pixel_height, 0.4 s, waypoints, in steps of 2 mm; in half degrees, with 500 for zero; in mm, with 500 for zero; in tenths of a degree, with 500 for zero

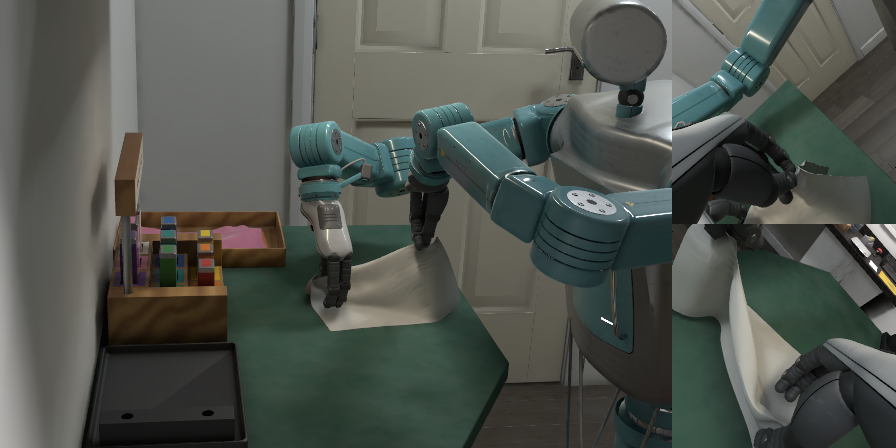R 14 591 1427, -5 98 20, 24 20 -95, 43, tips 15 18 124, 21 76 126, 4 76 125. L 153 503 1412, 0 100 0, 17 0 -98, 0, tips 17 -53 121, 22 -65 124, 5 -42 123. Base. Camera 1416, 1 32 95, 100 -4 0

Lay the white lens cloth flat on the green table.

R329290411t500499500i500500500m500500500 L424240457500500500501t500492496i499507498m500502499 B500500500
